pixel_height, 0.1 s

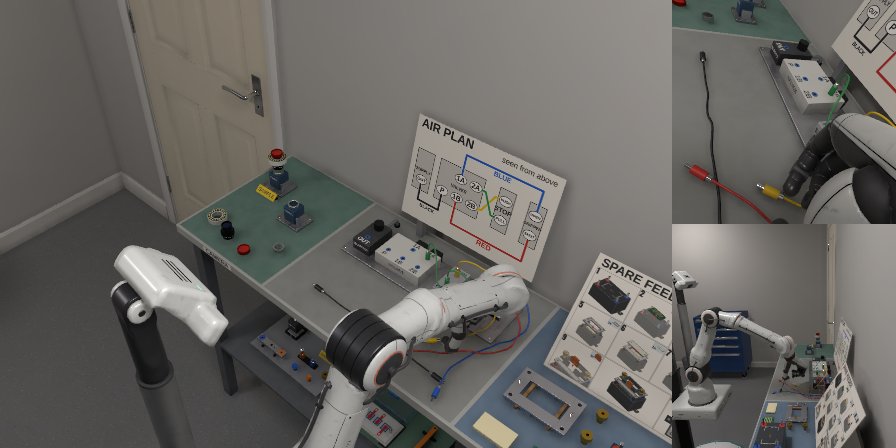R 231 1243 996, -20 97 -15, -9 13 99, 13, tips 24 42 154, 25 91 157, 9 62 105, -14 57 94, -31 55 84. Base. Camera 1307, -1 66 75, 100 1 0

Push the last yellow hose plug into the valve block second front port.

R435335046511498507499t500501501i500500500m500500499r500500500l500500500 B500500500
